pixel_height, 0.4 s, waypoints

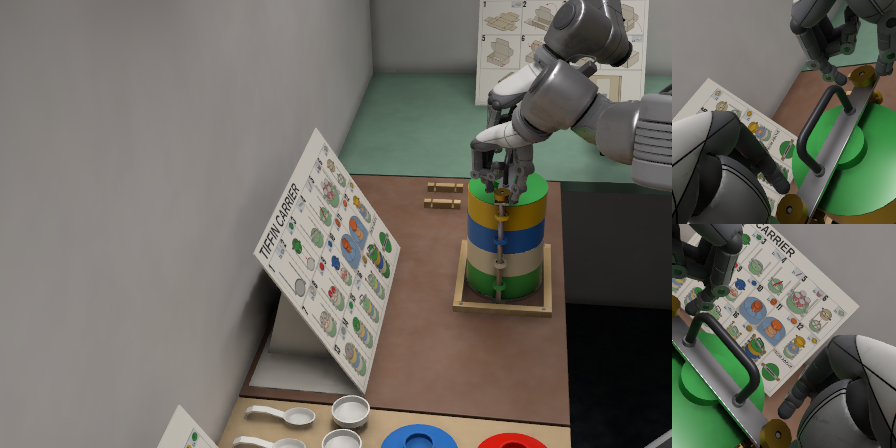R 266 710 1372, 0 100 0, -100 0 -3, 18, tips 15 26 134, 16 75 136, 7 47 80, -11 44 71. L 222 709 1213, 0 100 -1, 67 0 -75, 19, tips 15 -26 134, 16 -76 136, 7 -47 80, -10 -43 71. Base. Camera 950, -4 53 85, 100 7 0

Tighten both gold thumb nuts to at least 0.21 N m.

R511144240501501500499t500499500i500499500m500500500r500500500 L501188241501506500501t500500500i500500500m500500500r500500500 B500500500
